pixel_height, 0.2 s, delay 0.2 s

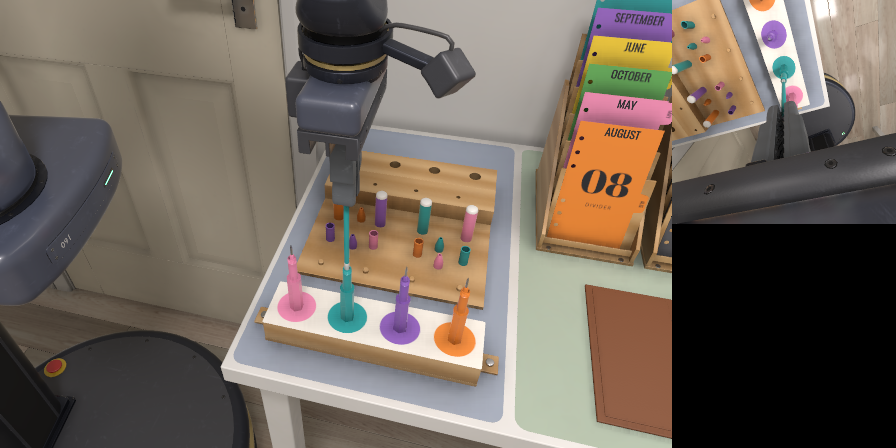R 5 313 381, 0 100 0, -26 0 -97, 5. Base. Camera 537, -1 69 73, 100 2 0

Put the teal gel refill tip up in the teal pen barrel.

R346214191500500500502 B500500500
